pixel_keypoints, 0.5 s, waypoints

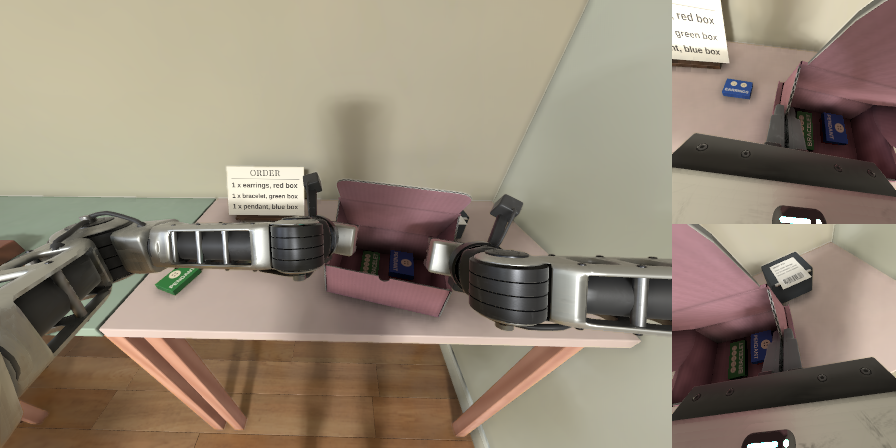R 218 48 426, 23 -7 97, 96 17 -22, 2. L 1 12 476, 23 -7 97, 96 15 -22, 2. Base. Head 14 36. Camera 1357, 0 -81 -59

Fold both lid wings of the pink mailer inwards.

R634563504607537501617540504 L483521504508511499492507506 B500500500
